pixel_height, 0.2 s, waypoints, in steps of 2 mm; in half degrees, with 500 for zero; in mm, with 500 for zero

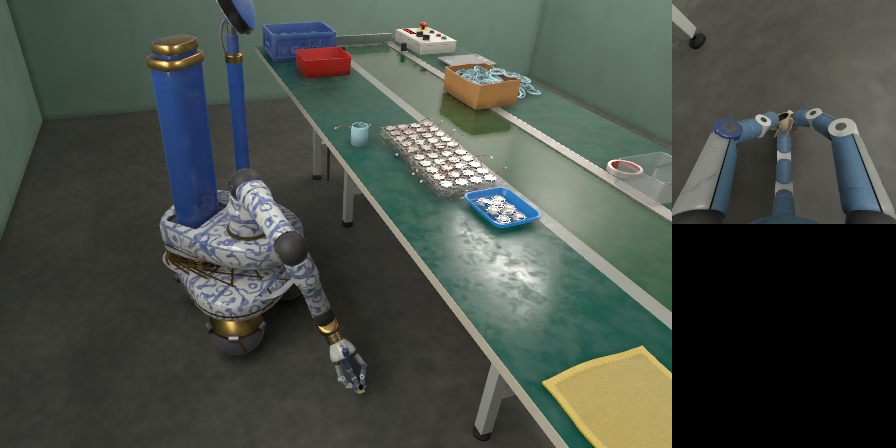R 102 1352 1123, 47 67 -57, -82 58 0, 21, tips 0 -16 147, 17 10 146, -16 10 147. Camera 1415, 1 55 84, 100 -2 0

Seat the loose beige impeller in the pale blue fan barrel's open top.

R348388029508515497485t500505498i494496497m505497498
